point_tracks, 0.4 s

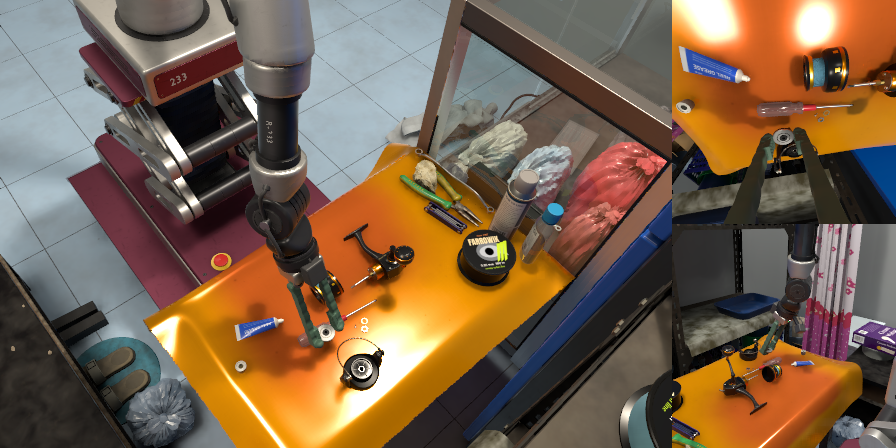R -17 179 910, 25 79 56, 74 -53 42, 29. Camera 909, 4 -58 -82
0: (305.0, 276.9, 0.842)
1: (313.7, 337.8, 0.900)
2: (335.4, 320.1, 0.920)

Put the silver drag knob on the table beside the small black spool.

0: (289.4, 240.3, 0.839)
1: (307.2, 299.4, 0.902)
2: (321.2, 283.0, 0.921)
